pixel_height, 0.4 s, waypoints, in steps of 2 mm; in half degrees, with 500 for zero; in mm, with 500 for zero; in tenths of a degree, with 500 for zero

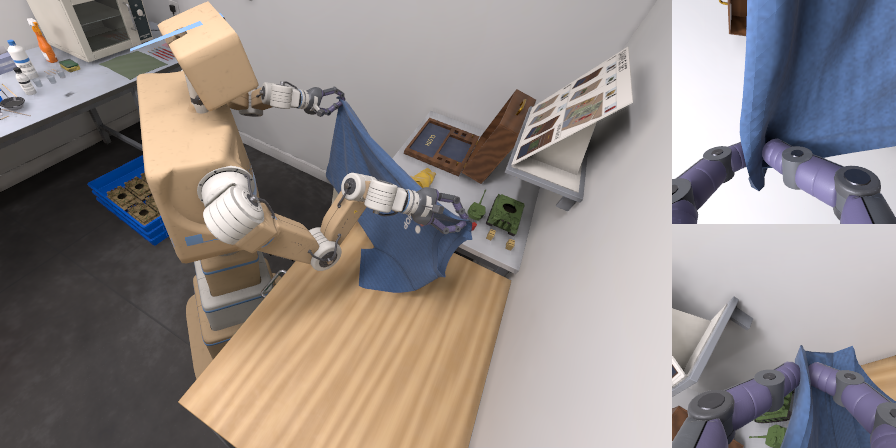R 390 603 588, 97 24 4, -16 77 -62, 1, tips 0 4 144, 0 22 145. L 76 628 1117, 83 30 48, -26 95 -15, 0, tips 0 -6 142, 0 -22 145. Base. Camera 1795, 8 75 66, 99 -10 0

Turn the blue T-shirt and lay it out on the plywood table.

R481182647512496485499t500511494i500481494 L350073634506504489500t500477482i500542476 B500500500
